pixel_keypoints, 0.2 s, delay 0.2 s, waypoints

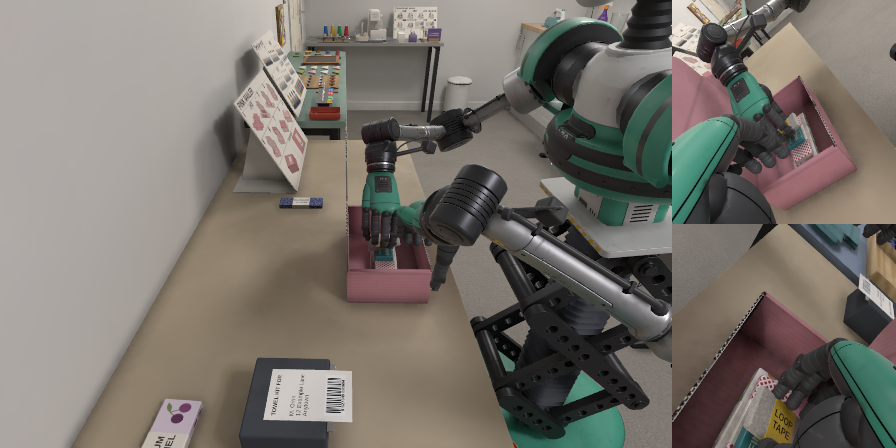R 110 27 844, 1 84 54, -2 54 -84, 33, tips 15 21 124, 22 70 126, 5 68 124, -12 63 121, -27 65 110. L 143 54 596, 0 73 68, 2 68 -73, 72, tips 15 -3 124, 21 -90 125, 4 -90 125, -13 -91 122, -28 -92 108. Base. Camera 560, 0 -84 -55

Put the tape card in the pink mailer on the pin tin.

R552455511548520502549534521t502519496i498486497m499494499r499500500l500500500 L607459500599589497587517503t500500500i500501500m500500500r500500500l500499500 B500499500
